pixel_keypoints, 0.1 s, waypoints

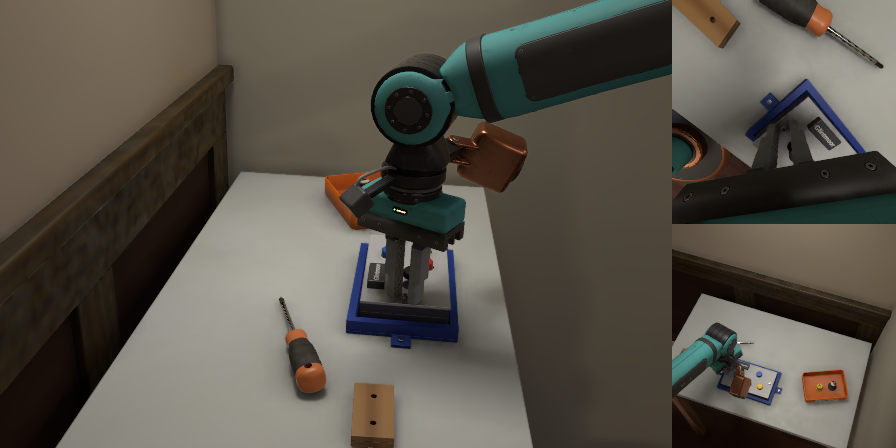R 80 75 841, -2 91 42, -81 -26 52, 17. Camera 470, 3 -91 -42

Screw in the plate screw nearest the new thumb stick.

R575452499584598507552591493
